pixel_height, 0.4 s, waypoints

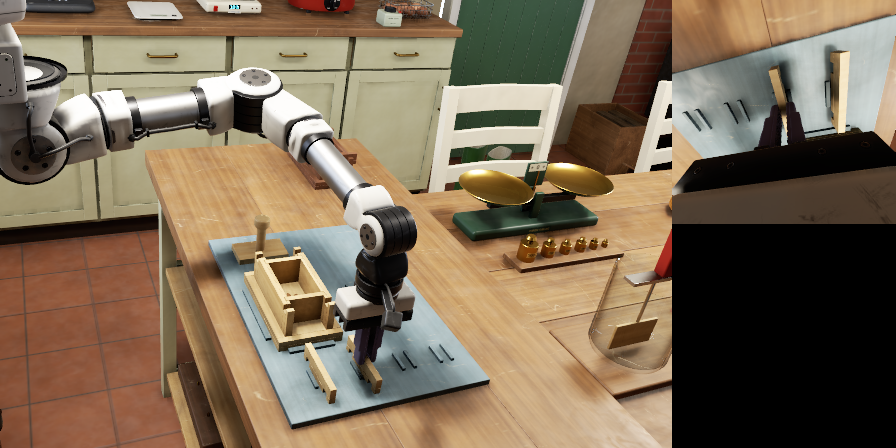R 129 703 817, 0 100 0, -92 0 -39, 9. Base. Camera 748, 6 50 86, 99 -12 0

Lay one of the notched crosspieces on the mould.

R357303129499543505491 B500500500
